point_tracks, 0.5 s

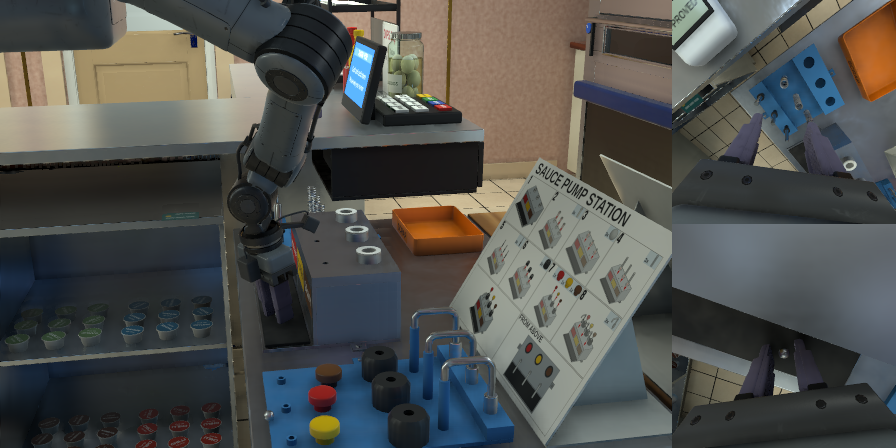R -97 145 1317, 16 90 41, 62 23 -75, 29. L -69 -241 1688, 1 95 31, 81 17 -56, 55. Base. Camera 561, -2 -95 -31
0: (262.9, 245.7, 1.269)
1: (268.8, 305.0, 1.336)
2: (285.3, 314.0, 1.299)
10: (301.6, 53.7, 1.651)
11: (317.0, 112.2, 1.667)
12: (289.5, 109.1, 1.709)
base: (0.000, 0.000, 0.000)

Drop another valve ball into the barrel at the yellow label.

0: (262.1, 241.1, 1.266)
1: (271.2, 302.4, 1.326)
2: (281.3, 307.8, 1.303)
10: (301.6, 53.7, 1.651)
11: (317.0, 112.2, 1.667)
12: (289.5, 109.0, 1.709)
